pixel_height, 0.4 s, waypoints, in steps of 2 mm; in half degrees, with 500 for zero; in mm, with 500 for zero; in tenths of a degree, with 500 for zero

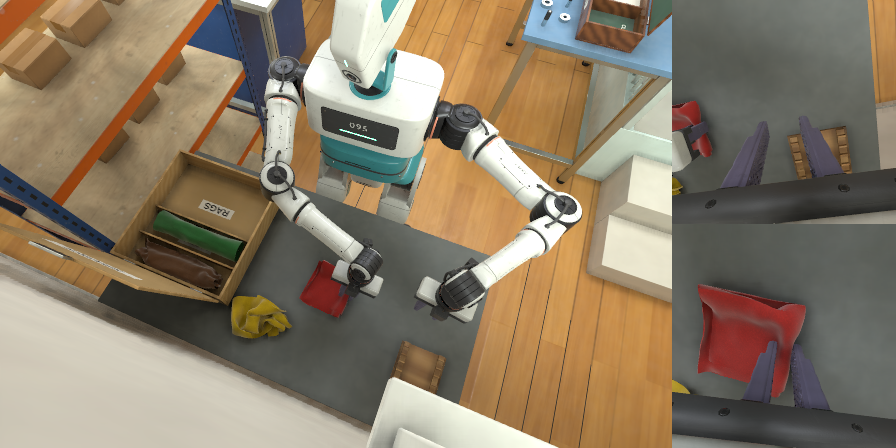R 9 1164 289, -19 98 -4, 91 16 -38, 20. L 219 1040 214, -9 99 4, 88 10 -46, 42. Base. Camera 1983, -2 91 41, 100 2 0

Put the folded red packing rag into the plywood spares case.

R344292409500501500488 B500500500
